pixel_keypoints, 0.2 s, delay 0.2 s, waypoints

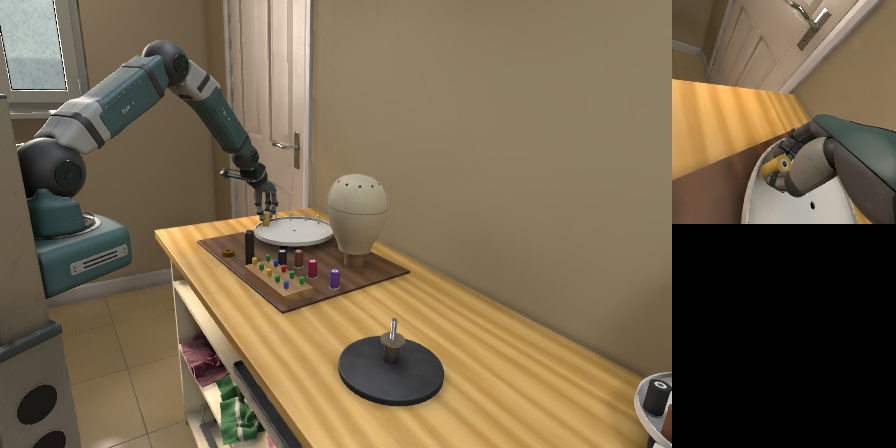R -227 -29 1447, -3 95 31, 45 -27 85, 18, tips 15 29 125, 24 62 125, 6 62 125. Camera 1308, 3 -95 -32

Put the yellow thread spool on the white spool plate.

R428430500425487497433482502t500498500i500502500m500502500
